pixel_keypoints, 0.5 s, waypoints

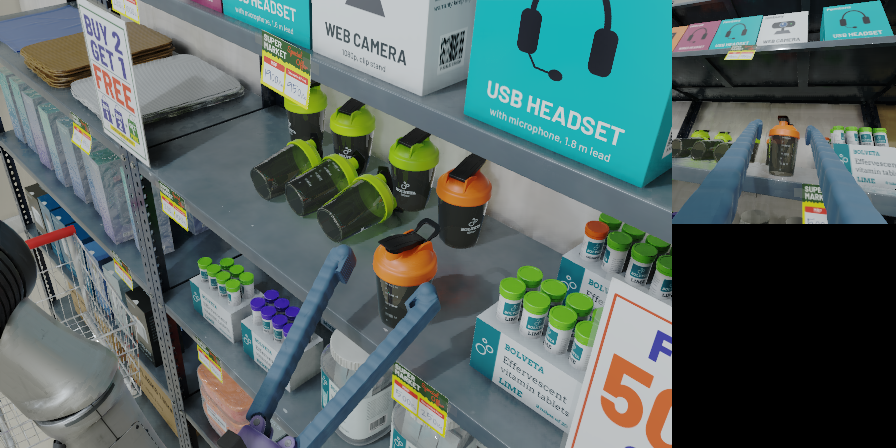R 66 80 955, 55 -76 35, 80 35 -49, 114. Camera 708, 0 -82 -57

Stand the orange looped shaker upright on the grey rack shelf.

R461716399467585429555641438
